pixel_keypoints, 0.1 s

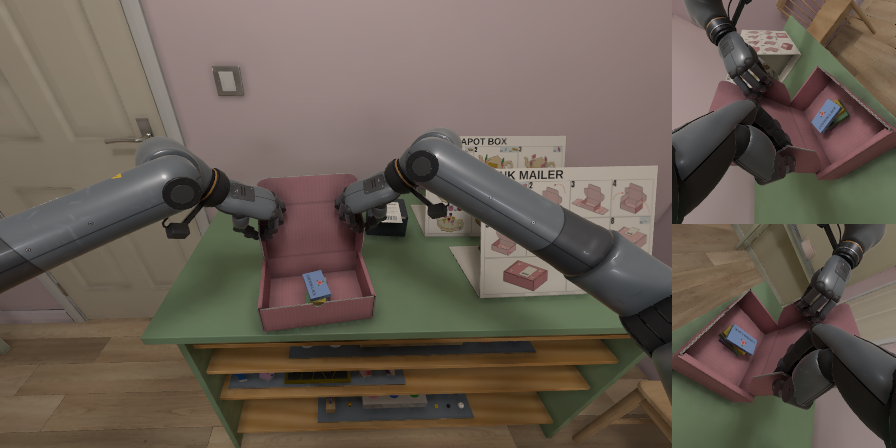R 49 5 592, -5 55 83, -100 0 -6, 1, tips 17 32 121, 23 46 122, 6 51 122, -15 70 120. L -148 20 569, -5 55 83, -97 16 -16, 1, tips 17 -32 121, 24 -47 121, 6 -51 122, -15 -69 120. Base. Camera 1320, 0 -82 -57

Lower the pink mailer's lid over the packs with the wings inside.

R531452494525505497519505498t502511497i499493498m500496500r500499500 L416463495424517499432515497t501490497i499506499m500504500r500501500 B500500500
